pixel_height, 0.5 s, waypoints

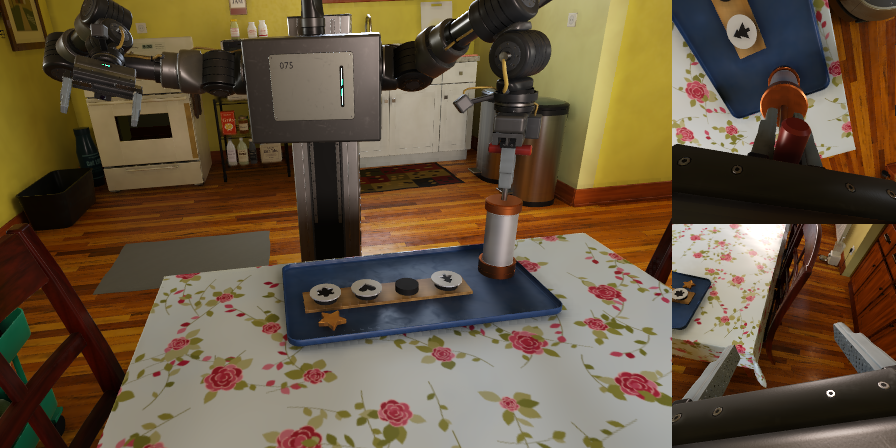R -461 141 901, 14 58 -80, -86 -32 -39, 110. L 292 267 782, 0 100 0, 43 0 90, 17. Base. Camera 458, -2 40 92, 100 4 0

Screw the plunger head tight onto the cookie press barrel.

R100111317500500500500 L505180186501531500533
